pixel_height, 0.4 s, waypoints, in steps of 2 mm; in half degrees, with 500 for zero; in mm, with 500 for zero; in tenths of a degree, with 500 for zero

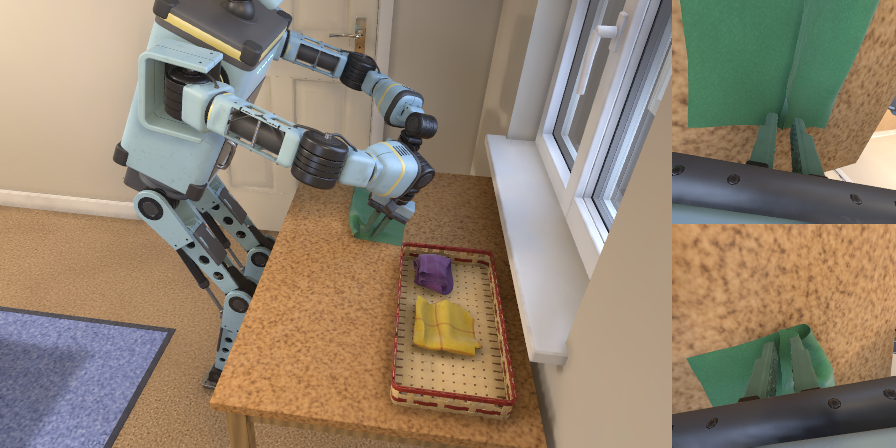R 112 783 1109, -45 89 7, -88 -45 12, 16. L 159 781 1370, -45 89 6, -88 -46 12, 16. Base. Camera 1561, 1 57 82, 100 -2 0

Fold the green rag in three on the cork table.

R385214414495501472500 L394166414496501472500 B500500500
